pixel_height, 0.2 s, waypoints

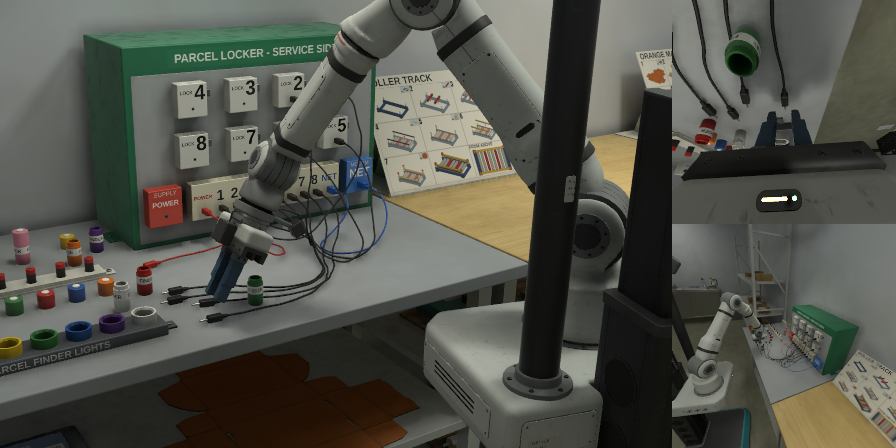R -184 566 1297, -40 88 -25, 53 0 -85, 21. Base. Camera 618, 1 33 95, 100 -2 0

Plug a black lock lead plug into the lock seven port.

R217290052500500500500
